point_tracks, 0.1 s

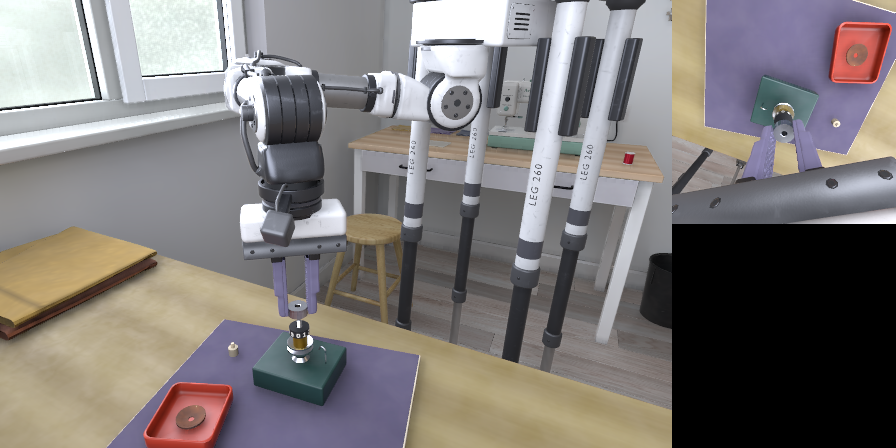R -46 94 512, 1 92 39, -99 7 -15, 22. Camera 399, 0 -92 -38
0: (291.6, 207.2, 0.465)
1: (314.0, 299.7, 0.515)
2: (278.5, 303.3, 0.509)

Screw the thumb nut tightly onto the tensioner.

0: (292.6, 211.8, 0.466)
1: (312.4, 304.0, 0.516)
2: (282.1, 307.1, 0.510)
